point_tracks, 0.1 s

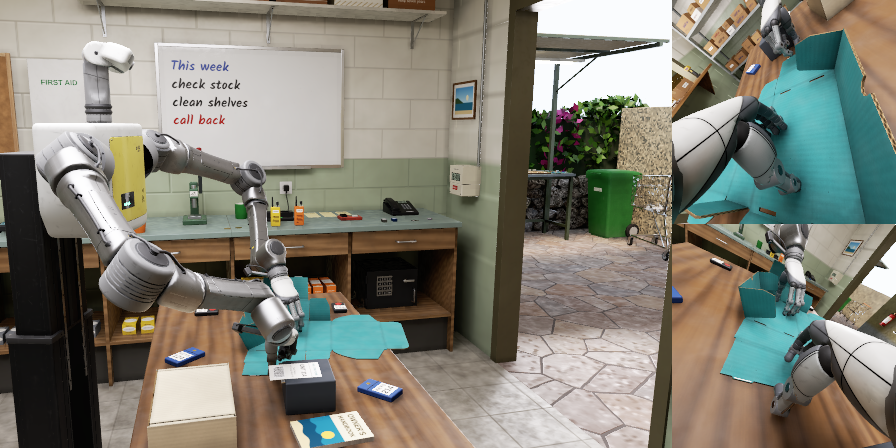R -151 359 1403, -11 92 38, 23 -35 91, 24, tips 15 23 122, 17 78 124, 7 47 80, -11 44 71. L -156 311 1692, 6 98 19, -48 -14 87, 79, tips 11 -3 134, 25 -98 136, 7 -99 135, -11 -100 132. Base. Camera 619, 0 -98 -17
0: (278.8, 324.7, 1.356)
1: (272.8, 369.9, 1.383)
2: (278.4, 359.8, 1.422)
3: (0.015, 0.023, 0.122)
4: (0.017, 0.078, 0.124)
5: (0.007, 0.047, 0.080)
6: (-0.011, 0.044, 0.071)
10: (281.1, 287.0, 1.669)
11: (277.7, 319.9, 1.735)
12: (290.7, 329.6, 1.649)
13: (0.011, -0.003, 0.134)
14: (0.025, -0.098, 0.136)
15: (0.007, -0.099, 0.135)
16: (-0.011, -0.100, 0.132)
base: (0.000, 0.000, 0.000)

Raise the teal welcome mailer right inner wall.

0: (279.2, 329.7, 1.358)
1: (273.2, 374.8, 1.384)
2: (278.8, 364.5, 1.424)
3: (0.015, 0.022, 0.123)
4: (0.017, 0.079, 0.124)
6: (-0.011, 0.043, 0.071)
10: (281.1, 291.6, 1.671)
11: (278.7, 324.8, 1.731)
12: (289.7, 333.4, 1.657)
13: (0.013, -0.013, 0.135)
14: (0.027, -0.106, 0.135)
